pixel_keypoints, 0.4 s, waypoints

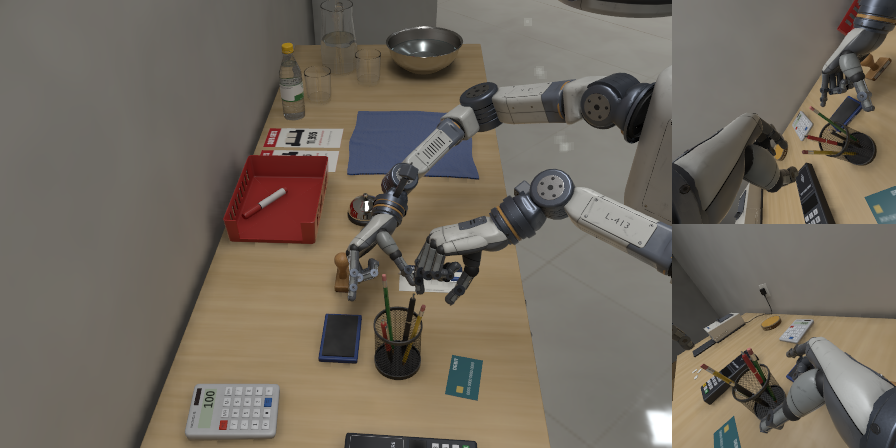R 80 111 1098, 28 90 -33, -95 20 -25, 70, tips 15 -12 123, 15 104 124, 7 43 74, -10 40 66, -21 39 59. L 151 101 945, -28 91 30, 95 31 -5, 18, tips 15 -23 125, 15 -70 126, 6 -44 74, -10 -40 66, -21 -39 60. Camera 888, -5 -78 -63

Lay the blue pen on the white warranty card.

R524500500567584499521600500t500500500i500502500m500500499r500500500l500500500 L680474463664594465636580465t500500500i500500500m500500500r500500500l500500499
